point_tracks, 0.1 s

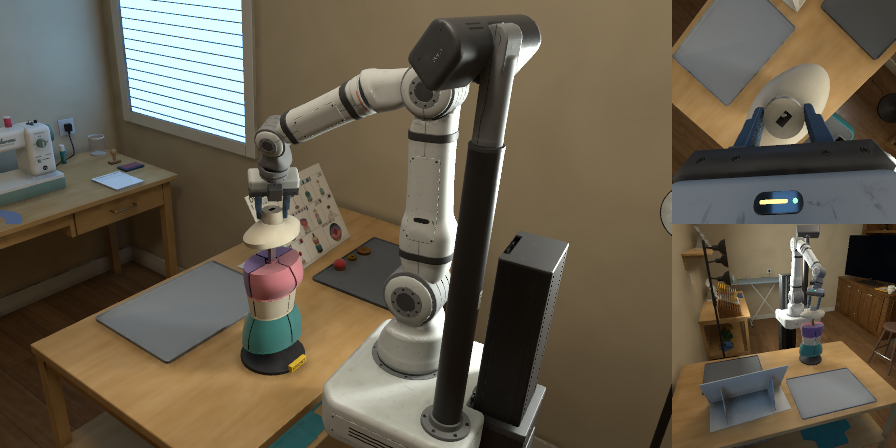R -151 -27 1388, -11 70 71, 98 -5 20, 50. Base. Camera 977, 4 -91 -42
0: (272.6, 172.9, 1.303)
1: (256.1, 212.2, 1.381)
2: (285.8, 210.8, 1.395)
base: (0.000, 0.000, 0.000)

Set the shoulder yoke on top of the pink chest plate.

0: (272.7, 180.5, 1.311)
1: (257.6, 219.1, 1.390)
2: (284.5, 217.7, 1.402)
